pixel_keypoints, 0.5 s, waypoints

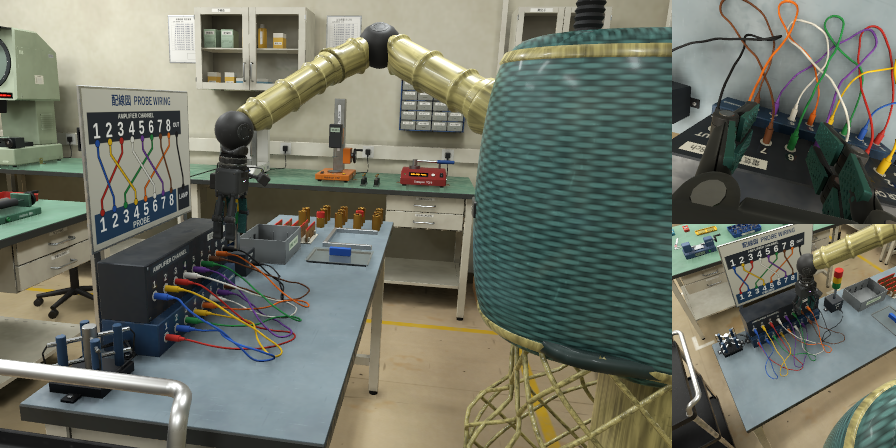R -249 12 1239, -8 97 23, -17 21 -96, 67. Base. Camera 492, 3 -97 -22

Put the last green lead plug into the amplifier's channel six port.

R431410565435476561425486565
